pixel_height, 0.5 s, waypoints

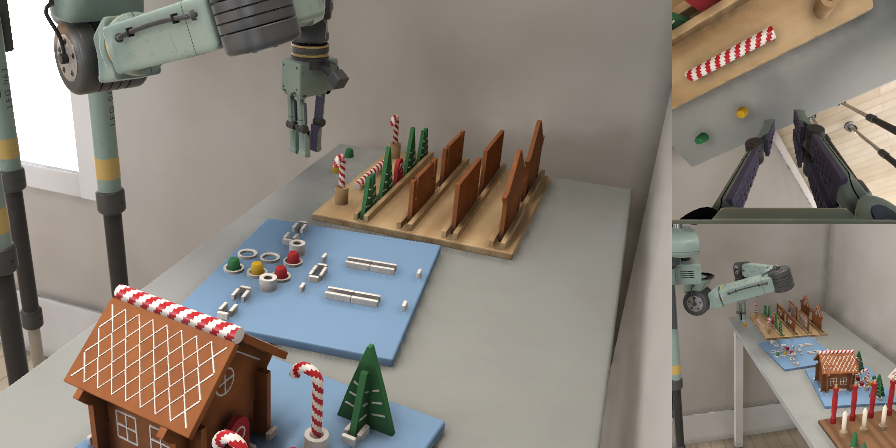R -35 405 1268, 0 100 0, -74 0 -67, 24. Base. Camera 474, 1 40 91, 100 -3 0

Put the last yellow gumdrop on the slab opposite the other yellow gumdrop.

R307141069 B488564499
